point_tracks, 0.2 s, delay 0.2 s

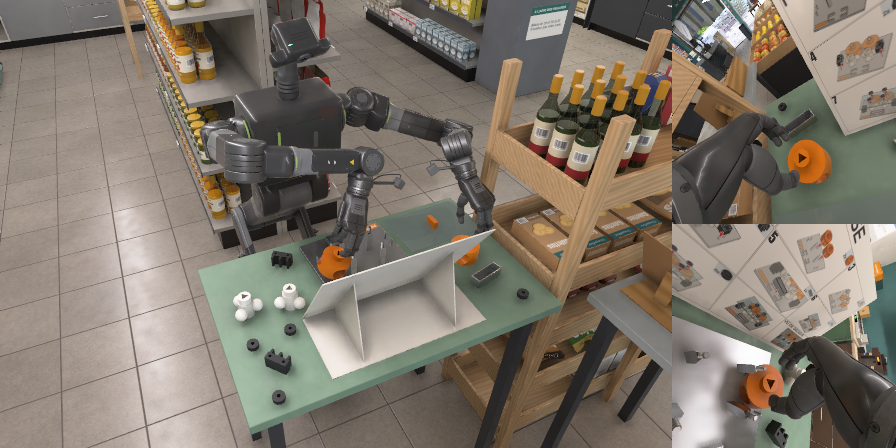R 24 50 1326, -36 67 65, 4 71 -70, 48, tips 15 16 124, 23 79 126, 6 79 125, -10 40 66, -22 39 59. L 369 4 1401, 0 78 62, -58 -51 64, 47, tips 15 -16 124, 23 -78 125, 6 -78 125, -10 -40 66, -21 -39 60. Base. Camera 992, -1 -78 -63
0: (362.6, 210.7, 1.248)
1: (343.5, 232.8, 1.350)
2: (345.0, 252.1, 1.302)
3: (0.015, 0.016, 0.124)
4: (0.023, 0.079, 0.126)
5: (0.006, 0.079, 0.125)
6: (-0.010, 0.040, 0.066)
7: (-0.022, 0.039, 0.059)
10: (476.4, 188.5, 1.327)
11: (460.1, 218.4, 1.423)
12: (478.3, 230.8, 1.380)
13: (0.015, -0.016, 0.124)
14: (0.023, -0.078, 0.125)
15: (0.006, -0.078, 0.125)
16: (-0.010, -0.040, 0.066)
17: (-0.021, -0.039, 0.060)
base: (0.000, 0.000, 0.000)

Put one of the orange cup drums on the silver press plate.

0: (360.6, 214.0, 1.257)
1: (342.0, 236.9, 1.356)
2: (343.3, 253.9, 1.313)
3: (0.016, 0.024, 0.123)
4: (0.023, 0.075, 0.125)
5: (0.006, 0.076, 0.124)
7: (-0.021, 0.039, 0.058)
10: (476.5, 188.6, 1.327)
11: (460.1, 218.4, 1.423)
12: (478.4, 230.9, 1.380)
14: (0.023, -0.079, 0.125)
16: (-0.010, -0.040, 0.065)
17: (-0.021, -0.039, 0.059)
